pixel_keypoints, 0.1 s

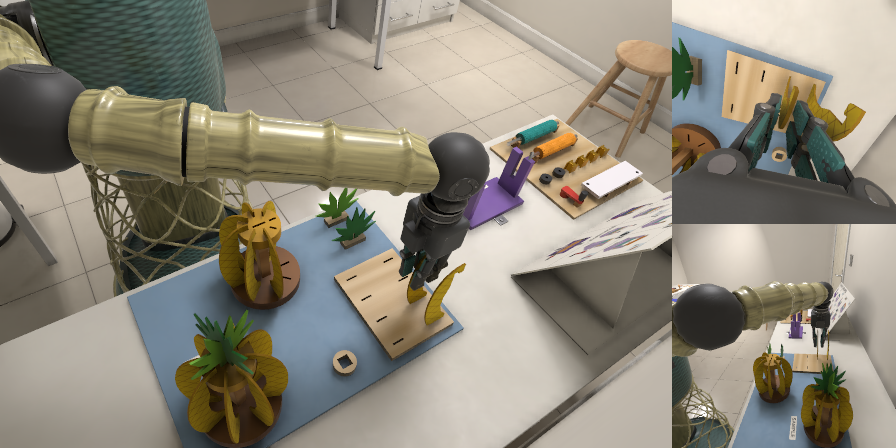R 138 76 772, -5 64 76, 52 67 -53, 19. Camera 760, 5 -64 -76

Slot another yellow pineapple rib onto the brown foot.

R598497500578560493586573506
